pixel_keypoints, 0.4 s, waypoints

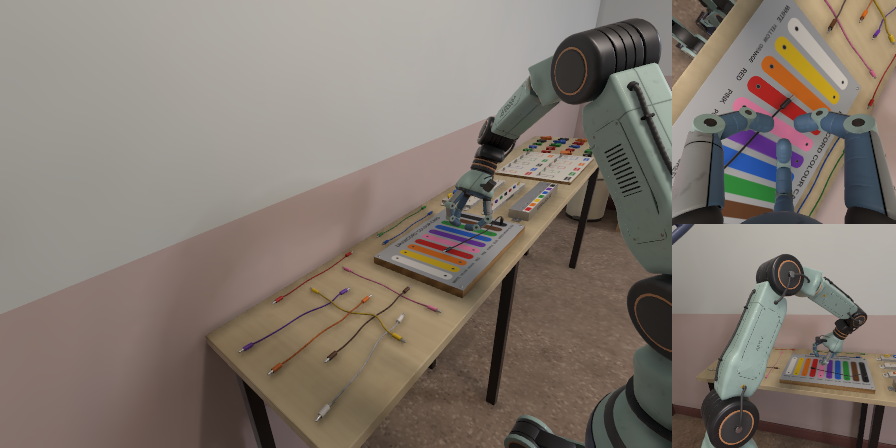R 321 8 891, -34 93 13, -79 -36 50, 25, tips 0 -21 133, 18 10 133, -18 10 133. Base. Camera 495, -9 -90 -42

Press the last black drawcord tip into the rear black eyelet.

R637446503626516504609505498t500500500i500500500m500500500 B500500500
